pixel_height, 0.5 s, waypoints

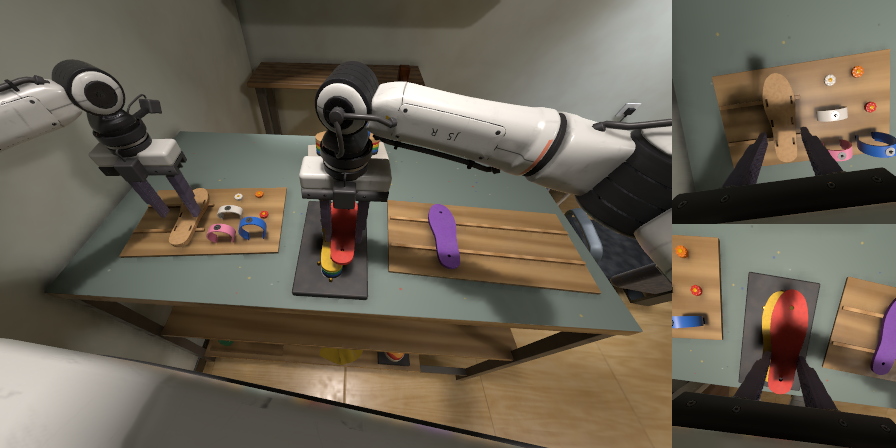R 15 387 281, 0 100 0, 100 0 -6, 46. L -353 411 366, -1 100 0, 100 1 4, 60. Base. Head 10 52. Camera 474, 0 78 62, 100 0 0

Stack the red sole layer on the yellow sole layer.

R332238070501500500490 L185219028500500499460 B500500500 E500500
